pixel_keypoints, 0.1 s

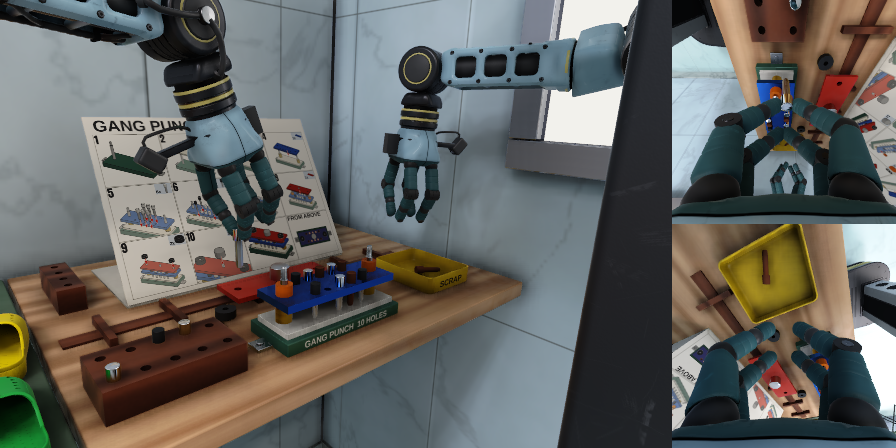R 116 -22 753, -10 97 24, 31 26 -91, 17, tips 19 -16 131, 19 17 131, -19 16 131, -19 -16 131. L -100 -4 537, 23 85 46, -66 -21 72, 7, tips 19 15 130, 19 -9 130, -19 -5 130, -19 5 130. Base. Camera 295, 3 -97 -25

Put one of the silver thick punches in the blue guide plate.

R572367431551479424559486427i500500500m500500500r500501500 L440346551464482540473486551t500486494i500524487m500522487r500478487 B500500500
